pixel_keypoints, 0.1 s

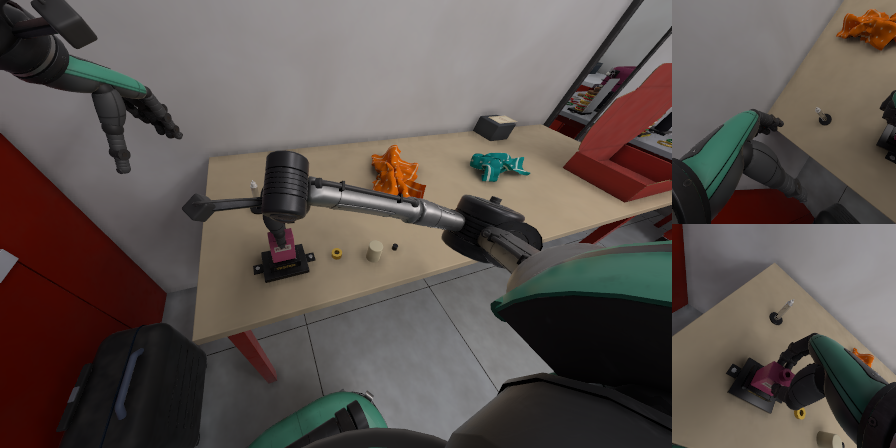R -115 23 461, -6 70 72, -31 -69 65, 24, tips 15 26 124, 24 65 125, 7 65 125, -10 42 56, -22 42 51. L -309 -129 375, -7 69 72, -16 71 -69, 96, tips 15 12 123, 21 -106 124, 4 -106 125, -13 -107 122, -28 -104 102. Camera 458, 6 -69 -72

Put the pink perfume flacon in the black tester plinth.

R434445497444523510442507489t504533487i497482494m499483493r500499501l500500500 L267254500
